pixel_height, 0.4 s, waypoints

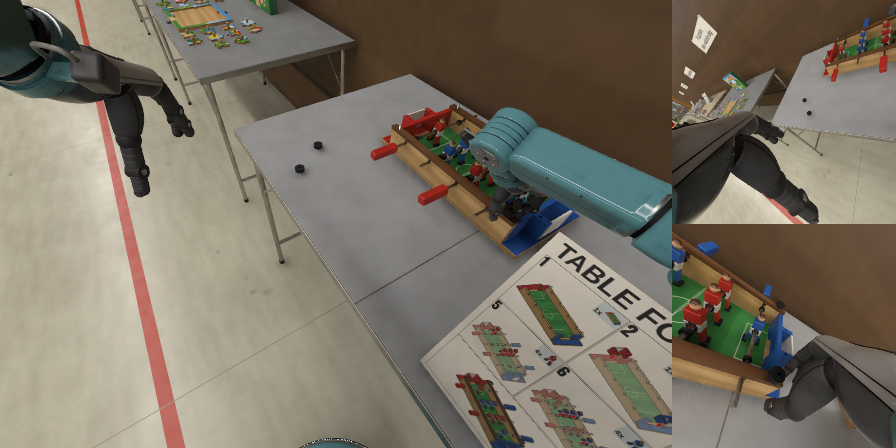R 344 456 398, 0 100 0, 99 0 12, 23, tips 15 21 125, 15 74 126, 7 44 74. L -214 236 305, 0 100 -3, -8 -3 -100, 96, tips 15 12 123, 21 -106 124, 4 -106 125. Base. Camera 555, 0 77 63, 100 0 0

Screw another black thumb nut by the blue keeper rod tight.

R500218099500469501498t500500500i500497499m500500500 L163153319 B500500500
